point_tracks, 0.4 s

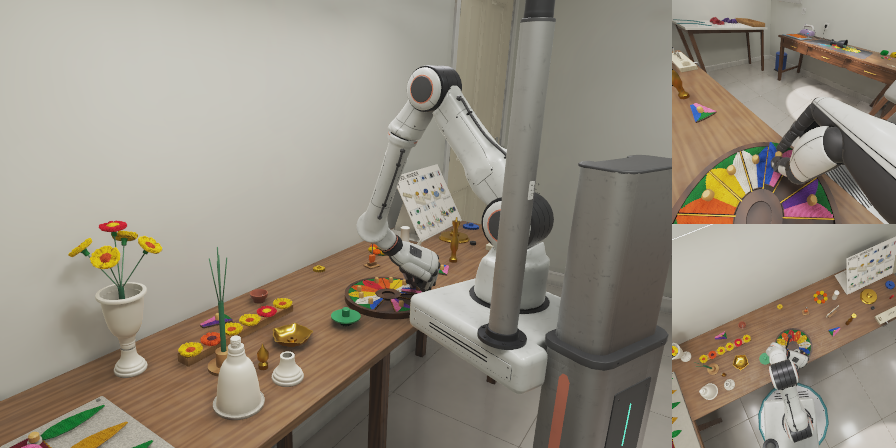R 259 187 1548, 9 73 68, 98 5 -19, 2, tips 23 47 177, 23 79 179, 9 63 93, -14 60 82, -30 58 75. Base. Camera 681, 1 -96 -29
0: (419.7, 257.0, 1.466)
1: (415.2, 283.1, 1.550)
2: (422.5, 283.7, 1.545)
3: (0.023, 0.047, 0.177)
4: (0.023, 0.079, 0.179)
5: (0.009, 0.063, 0.093)
6: (-0.014, 0.060, 0.082)
7: (-0.030, 0.058, 0.075)
base: (0.000, 0.000, 0.000)

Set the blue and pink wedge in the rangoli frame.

0: (419.0, 263.4, 1.472)
1: (414.7, 289.1, 1.555)
2: (421.4, 289.6, 1.551)
3: (0.023, 0.054, 0.175)
4: (0.024, 0.072, 0.177)
7: (-0.030, 0.058, 0.074)
